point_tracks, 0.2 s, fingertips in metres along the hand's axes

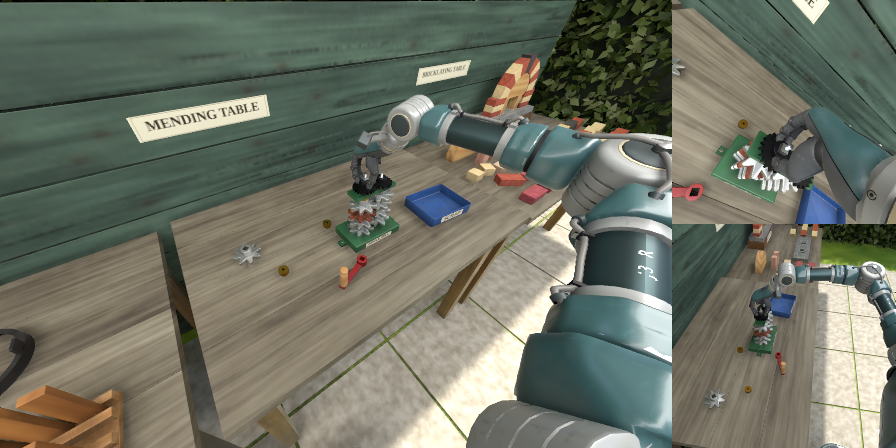R 79 -117 668, 1 74 68, -56 -56 61, 22, tips 15 28 124, 24 64 125, 6 66 125, -10 41 58, -21 40 53. Base. Head -23 42. Camera 576, 0 -74 -68
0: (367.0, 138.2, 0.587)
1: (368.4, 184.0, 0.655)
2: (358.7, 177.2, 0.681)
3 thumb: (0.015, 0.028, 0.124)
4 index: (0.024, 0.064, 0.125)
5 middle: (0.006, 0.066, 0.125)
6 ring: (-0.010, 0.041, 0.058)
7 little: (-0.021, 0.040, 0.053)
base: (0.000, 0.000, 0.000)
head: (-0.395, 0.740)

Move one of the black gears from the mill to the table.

0: (368.2, 123.9, 0.563)
1: (367.6, 171.7, 0.636)
2: (361.1, 167.3, 0.653)
3 thumb: (0.018, 0.059, 0.112)
4 index: (0.021, 0.050, 0.120)
5 middle: (0.006, 0.051, 0.119)
6 ring: (-0.010, 0.042, 0.057)
7 little: (-0.021, 0.041, 0.052)
